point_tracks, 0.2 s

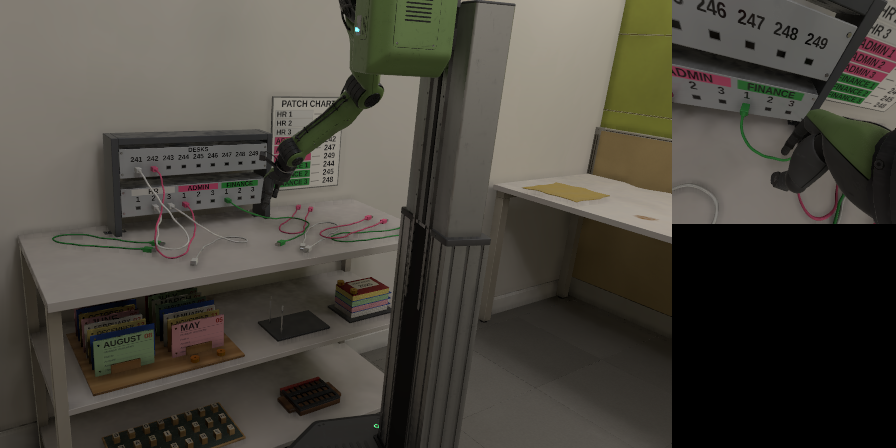R -233 -64 1857, -31 93 17, -24 -25 94, 17, tips 15 24 124, 15 70 126, 7 43 74, -10 40 66. Base. Camera 1352, 7 -95 -30
0: (273.8, 167.8, 1.836)
1: (263.5, 204.5, 1.839)
2: (262.1, 201.9, 1.874)
3: (0.015, 0.024, 0.124)
4: (0.015, 0.070, 0.126)
5: (0.007, 0.043, 0.074)
6: (-0.010, 0.040, 0.066)
base: (0.000, 0.000, 0.000)

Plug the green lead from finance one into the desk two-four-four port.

0: (278.2, 173.2, 1.838)
1: (269.4, 210.2, 1.830)
2: (265.5, 208.1, 1.862)
3: (0.015, 0.024, 0.125)
5: (0.006, 0.043, 0.074)
6: (-0.010, 0.041, 0.065)
